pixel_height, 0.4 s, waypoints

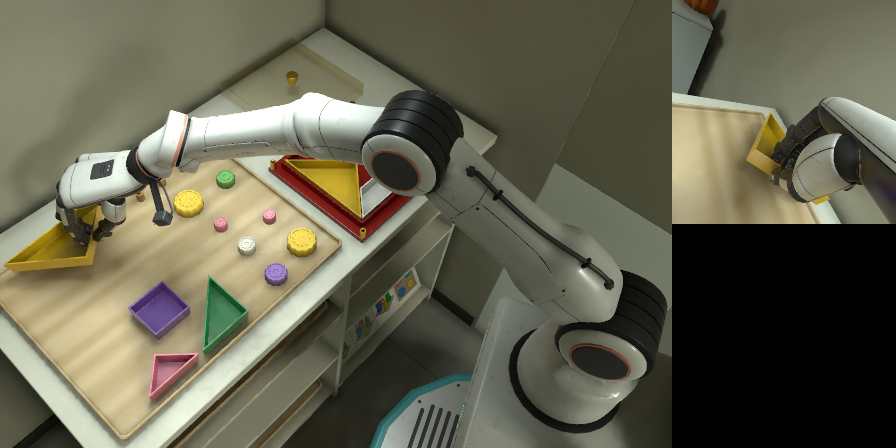R -399 960 657, -25 97 0, -97 -25 -5, 0, tips 22 57 176, 34 75 178, 9 75 178, -13 57 83, -30 57 75. Base. Camera 1044, 4 81 58, 100 -4 0

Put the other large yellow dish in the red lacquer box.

R145213092499500503500t503528488i496485494m498485492r499501498l500501498 B500500500
